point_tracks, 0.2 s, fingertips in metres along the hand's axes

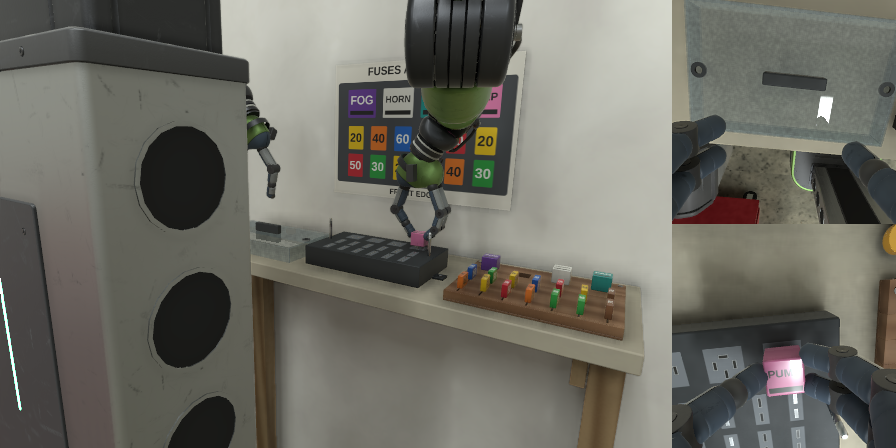R 164 13 855, 5 98 21, 84 7 -54, 21, tips 0 -19 144, 12 19 146, -12 19 146. L -179 -77 949, 0 97 25, 84 14 -53, 80, tips 0 49 145, 12 -48 147, -12 -48 147. Base. Camera 1118, 1 -98 -22
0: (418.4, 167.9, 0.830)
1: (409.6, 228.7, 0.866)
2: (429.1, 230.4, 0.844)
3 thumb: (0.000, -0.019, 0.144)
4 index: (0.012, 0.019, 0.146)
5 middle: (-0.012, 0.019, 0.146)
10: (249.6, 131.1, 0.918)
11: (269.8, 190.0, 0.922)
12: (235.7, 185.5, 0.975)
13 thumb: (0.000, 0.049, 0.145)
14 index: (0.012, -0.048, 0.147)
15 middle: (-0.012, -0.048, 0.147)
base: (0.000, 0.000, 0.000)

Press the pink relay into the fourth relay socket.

0: (418.4, 171.5, 0.830)
1: (413.1, 232.4, 0.863)
2: (425.6, 233.5, 0.849)
3 thumb: (0.000, 0.009, 0.130)
4 index: (0.012, -0.007, 0.134)
5 middle: (-0.012, -0.007, 0.135)
10: (249.7, 131.0, 0.918)
11: (270.0, 189.9, 0.922)
12: (235.8, 185.4, 0.976)
13 thumb: (0.000, 0.049, 0.146)
